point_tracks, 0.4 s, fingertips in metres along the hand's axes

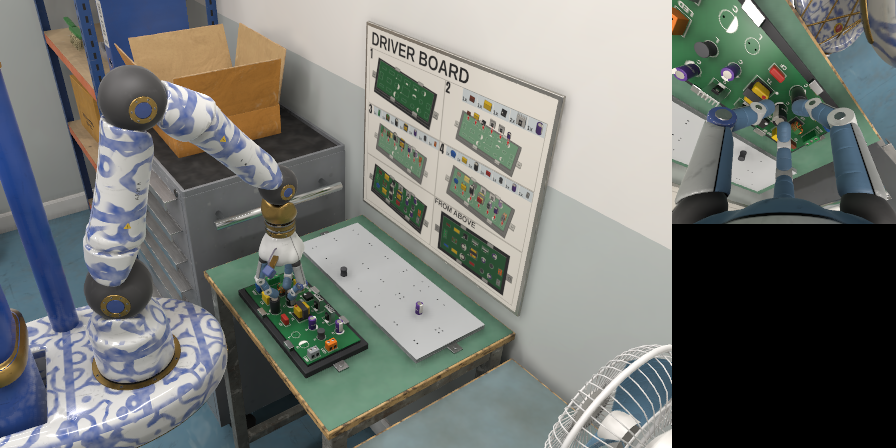R -108 137 1274, 0 83 55, -76 -36 54, 24, tips 0 -21 146, 17 10 146, -17 10 146. Base. Camera 879, -1 -84 -55
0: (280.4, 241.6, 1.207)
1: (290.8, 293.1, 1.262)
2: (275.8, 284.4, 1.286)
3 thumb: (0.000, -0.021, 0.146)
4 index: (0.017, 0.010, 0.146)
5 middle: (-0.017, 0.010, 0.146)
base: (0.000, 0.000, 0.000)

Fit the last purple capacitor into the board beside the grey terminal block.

0: (337.2, 239.5, 1.207)
1: (343.0, 291.3, 1.261)
2: (330.9, 282.0, 1.286)
3 thumb: (0.000, -0.019, 0.146)
4 index: (0.013, 0.008, 0.145)
5 middle: (-0.013, 0.008, 0.145)
